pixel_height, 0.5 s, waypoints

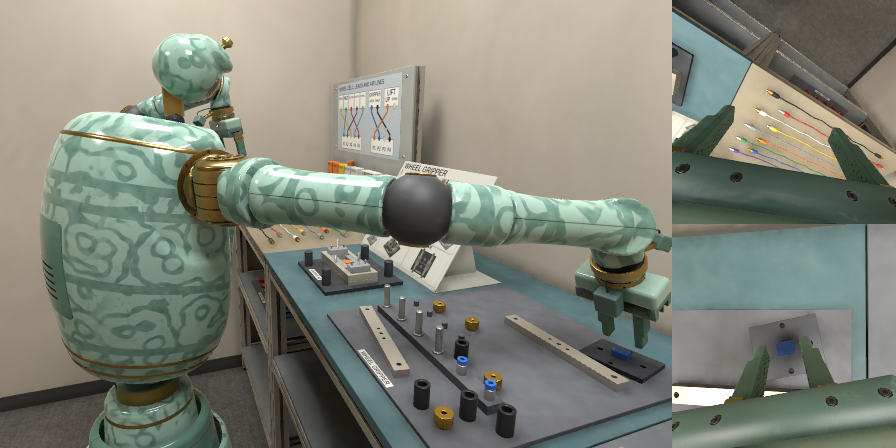R 462 327 616, 37 90 23, 54 0 -84, 37. L -304 115 1269, 16 98 13, -65 0 76, 110. Base. Camera 388, 0 24 97, 100 0 0

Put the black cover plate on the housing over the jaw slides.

R620348033500500500500 L233159273
